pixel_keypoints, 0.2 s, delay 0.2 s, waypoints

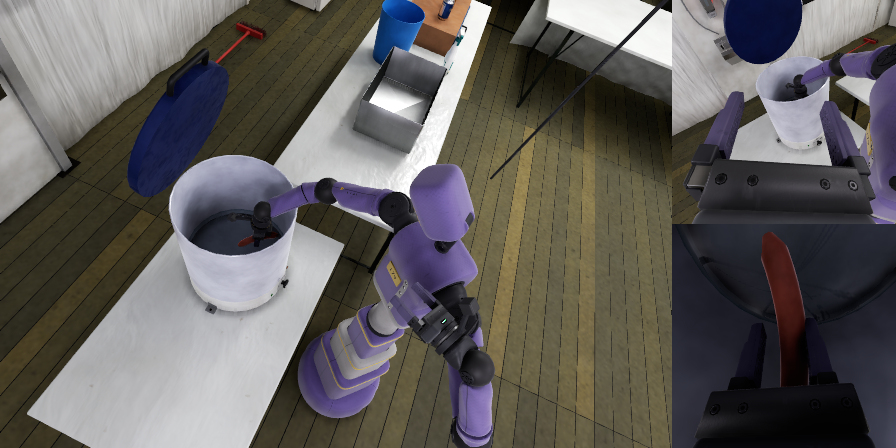R -281 53 1387, -27 52 81, 2 -84 54, 33. L 144 143 779, -63 -67 39, 67 -22 71, 68. Camera 1552, 18 -54 -82

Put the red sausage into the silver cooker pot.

R426499514422533516424518511 L615675500582594500558617500
